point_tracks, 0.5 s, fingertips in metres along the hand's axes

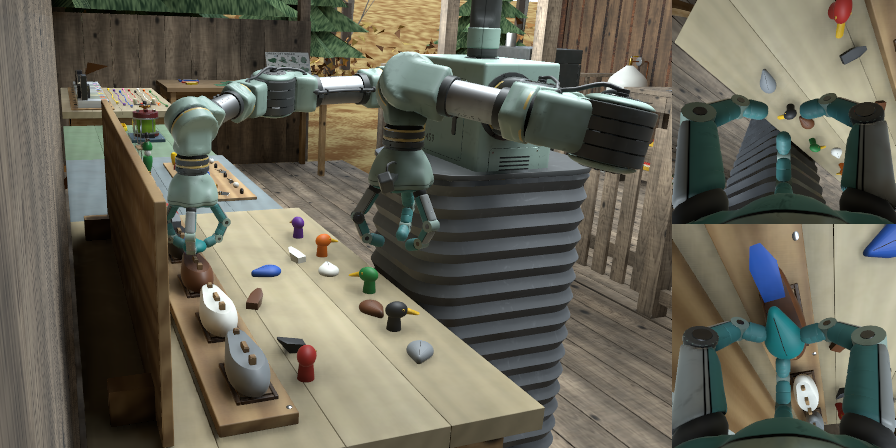R -265 48 1300, -4 96 29, 91 15 -38, 37, tips 0 -28 133, 24 13 131, -22 11 131. L 92 32 1048, -4 96 28, -98 2 -20, 39, tips 0 28 132, 23 -14 132, -24 -14 133. Base. Camera 507, 4 -96 -28
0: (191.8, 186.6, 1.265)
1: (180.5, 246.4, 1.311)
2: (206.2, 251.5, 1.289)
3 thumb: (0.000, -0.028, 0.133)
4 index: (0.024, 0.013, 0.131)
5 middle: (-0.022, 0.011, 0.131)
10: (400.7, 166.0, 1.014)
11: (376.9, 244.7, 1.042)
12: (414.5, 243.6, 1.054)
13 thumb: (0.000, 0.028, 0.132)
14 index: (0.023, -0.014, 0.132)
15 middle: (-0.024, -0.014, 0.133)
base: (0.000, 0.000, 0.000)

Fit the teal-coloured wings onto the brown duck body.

0: (192.2, 189.8, 1.266)
1: (183.7, 249.9, 1.310)
2: (202.7, 253.9, 1.294)
3 thumb: (0.000, -0.008, 0.121)
4 index: (-0.001, -0.002, 0.112)
5 middle: (0.002, 0.000, 0.113)
10: (400.9, 166.1, 1.014)
11: (376.9, 244.9, 1.042)
12: (414.7, 243.8, 1.053)
13 thumb: (0.000, 0.028, 0.133)
14 index: (0.024, -0.014, 0.132)
